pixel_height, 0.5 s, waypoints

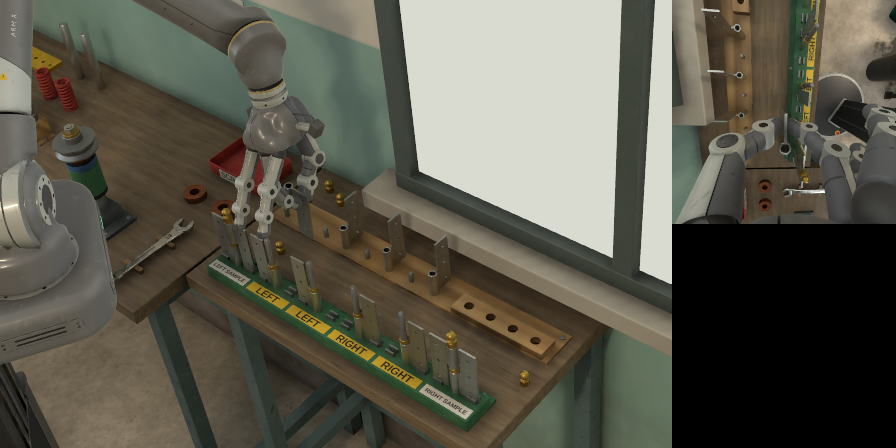R -223 1148 1407, 11 98 -19, -69 -6 -72, 0, tips 0 -12 176, 30 108 169, 0 10 178, -30 109 169. Camera 1365, -9 65 75, 99 14 0

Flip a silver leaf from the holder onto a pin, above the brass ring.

R291192217513500514501t500503499i500500500m500495498r500500500
